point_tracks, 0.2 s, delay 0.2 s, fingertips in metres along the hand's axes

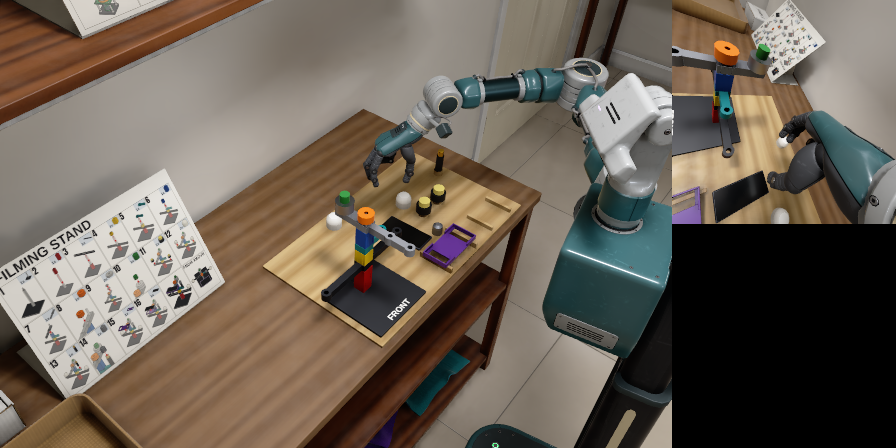R 126 -104 1546, -1 80 61, -99 6 -10, 56, tips 15 11 124, 23 82 126, 6 82 125, -10 40 66, -21 39 59. Base. Camera 1179, 1 -73 -69
0: (393.1, 132.0, 1.473)
1: (405.9, 176.8, 1.550)
2: (373.6, 178.7, 1.542)
3 thumb: (0.015, 0.011, 0.124)
4 index: (0.023, 0.082, 0.126)
5 middle: (0.006, 0.082, 0.125)
6 ring: (-0.010, 0.040, 0.066)
7 little: (-0.021, 0.039, 0.059)
base: (0.000, 0.000, 0.000)

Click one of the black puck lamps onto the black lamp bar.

0: (419.5, 148.0, 1.564)
1: (430.0, 186.8, 1.648)
2: (400.0, 189.6, 1.639)
3 thumb: (0.015, 0.012, 0.125)
4 index: (0.023, 0.083, 0.126)
